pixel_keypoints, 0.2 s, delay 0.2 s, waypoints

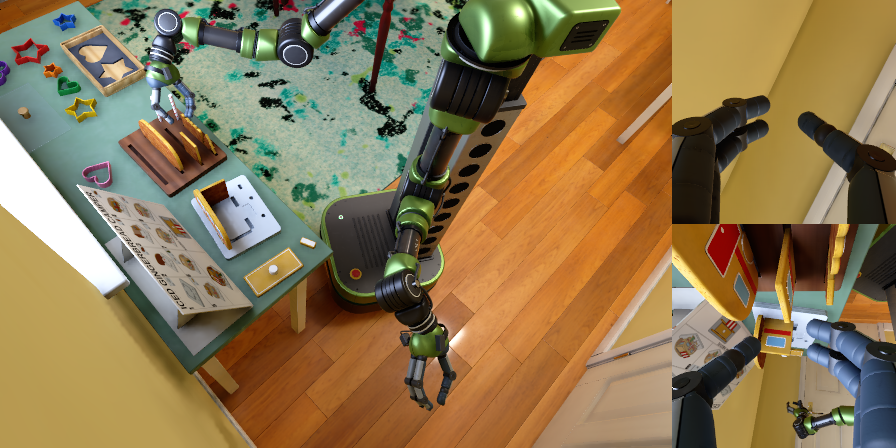R -450 -311 1271, 24 86 44, 73 -46 51, 38, tips 0 -28 145, 12 27 146, -12 27 146. L 200 360 912, 4 99 -12, 88 2 47, 24, tips 0 21 145, 12 -20 147, -12 -20 147. Base. Camera 1927, 7 -47 -88

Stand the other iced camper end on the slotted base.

R324277504331345504353334505t500500500i500500500m500500500 L591670501602757499588762503t500500500i500500500m500500500 B500499500
